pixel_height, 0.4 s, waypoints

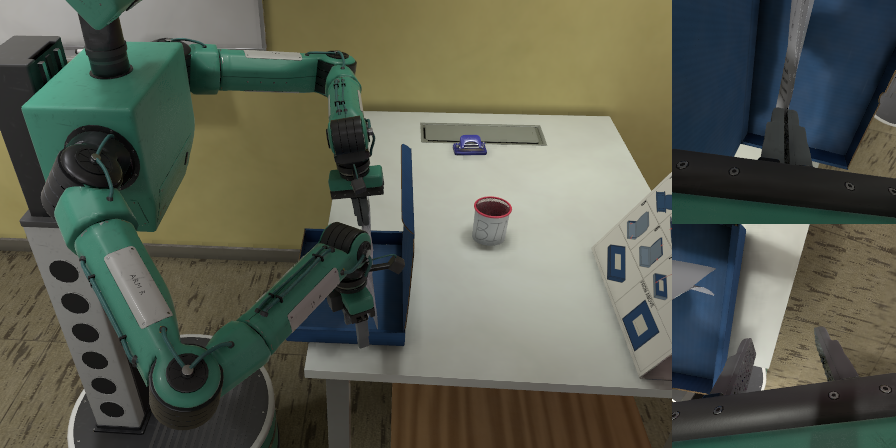R 22 909 892, 9 100 -1, 35 -4 -94, 60. L 43 824 1143, 15 99 -1, -99 15 8, 2. Base. Camera 1030, -1 59 81, 100 2 0

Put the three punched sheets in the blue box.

R355329122 L320243133497500448498 B500500500
